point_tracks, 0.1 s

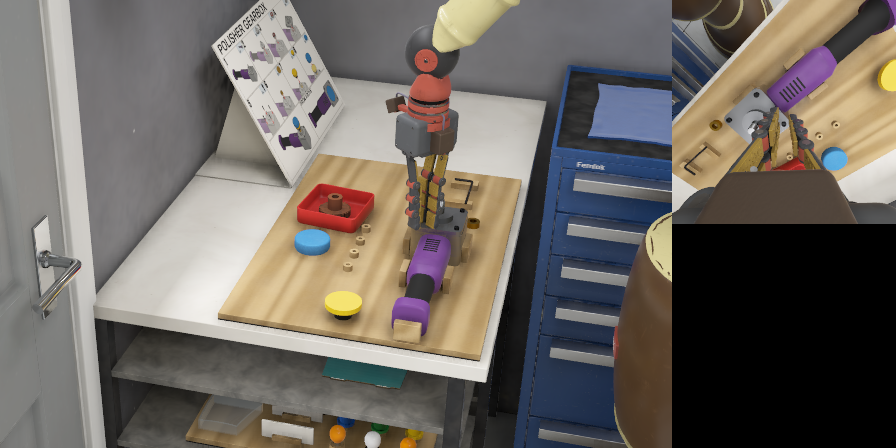R 138 -14 1813, -2 88 48, -79 28 -55, 15. Base. Camera 943, 2 -88 -48
0: (424.6, 146.6, 1.756)
1: (428.0, 211.2, 1.823)
2: (411.9, 217.1, 1.804)
base: (0.000, 0.000, 0.000)

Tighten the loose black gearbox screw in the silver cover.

0: (424.4, 146.8, 1.757)
1: (424.5, 212.6, 1.819)
2: (415.1, 215.9, 1.808)
